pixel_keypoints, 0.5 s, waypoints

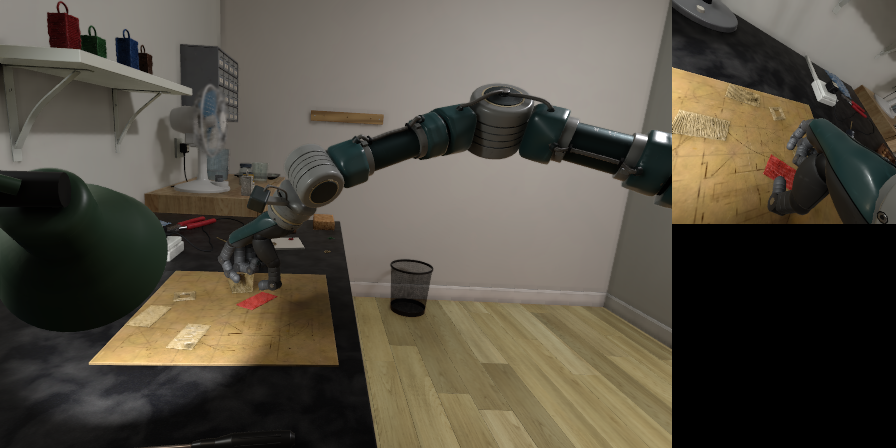R -142 106 659, -6 98 21, -87 -15 46, 26, tips 16 19 106, 16 76 108, 6 44 74, -10 40 66, -21 39 60. Camera 288, 6 -97 -22

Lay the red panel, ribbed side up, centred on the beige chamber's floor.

R414524514424633512401621514t500500500i500500500m500500500l501500499
